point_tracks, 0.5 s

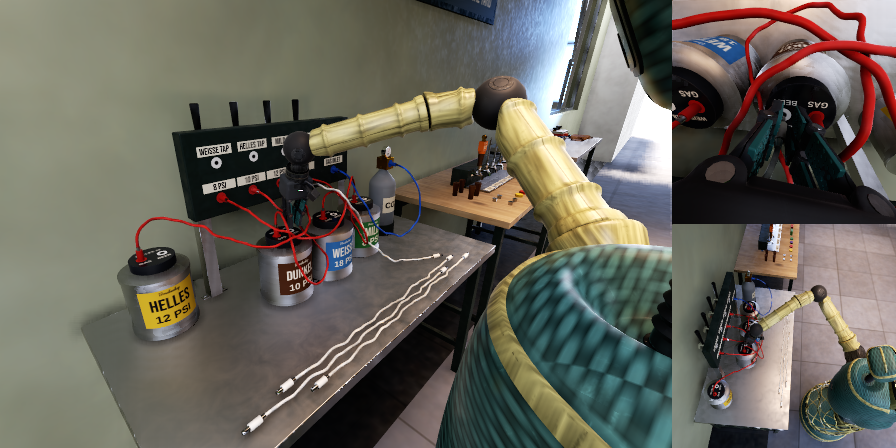R -132 -18 987, -16 78 61, -84 21 -50, 14. Base. Camera 638, 0 -92 -39
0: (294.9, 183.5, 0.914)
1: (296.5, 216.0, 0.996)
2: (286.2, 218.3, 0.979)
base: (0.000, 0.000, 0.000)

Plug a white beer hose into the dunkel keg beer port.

0: (295.1, 188.4, 0.920)
1: (294.6, 220.8, 0.998)
2: (288.5, 222.2, 0.988)
